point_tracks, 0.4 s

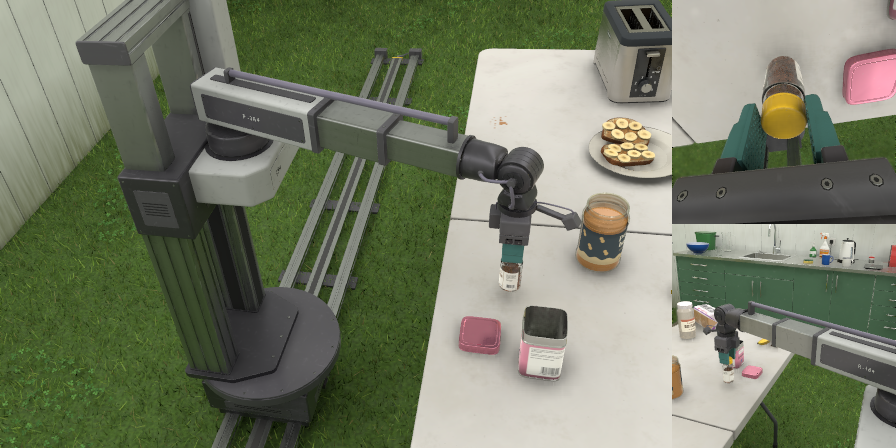R 343 47 1307, 10 77 63, -25 63 -73, 38. Camera 1764, -10 -77 -63
0: (516.6, 198.0, 1.231)
1: (513.0, 237.5, 1.328)
2: (511.1, 257.3, 1.285)

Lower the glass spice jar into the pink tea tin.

0: (518.7, 176.4, 1.201)
1: (514.7, 219.4, 1.295)
2: (513.1, 237.1, 1.257)
